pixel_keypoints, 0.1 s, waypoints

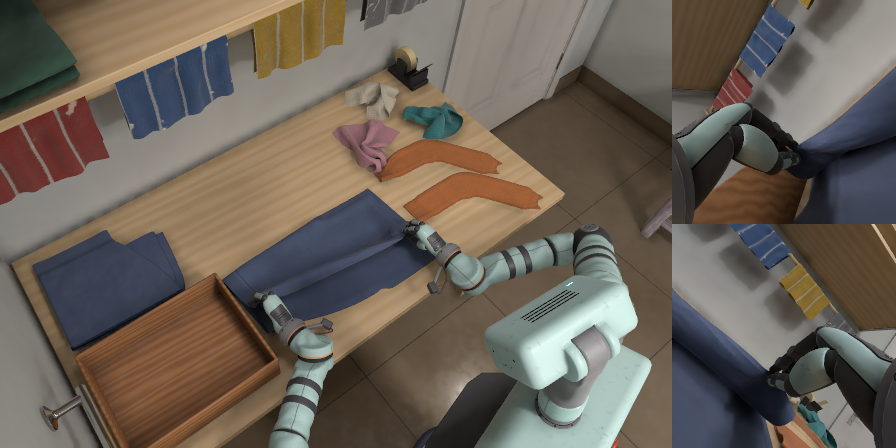R 179 18 1415, -50 -16 85, -38 -84 -38, 0, tips 14 29 104, 18 41 105, 4 37 105. L -177 175 1315, -56 -10 82, 44 80 40, 1, tips 12 -28 104, 18 -42 105, 3 -41 106. Base. Camera 2052, 2 -56 -83

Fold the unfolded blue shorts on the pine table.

R602531504573519503570509502t503534481i496478487m501490493 L450631503425615500423608502t506465482i496525485m502513492 B500500500
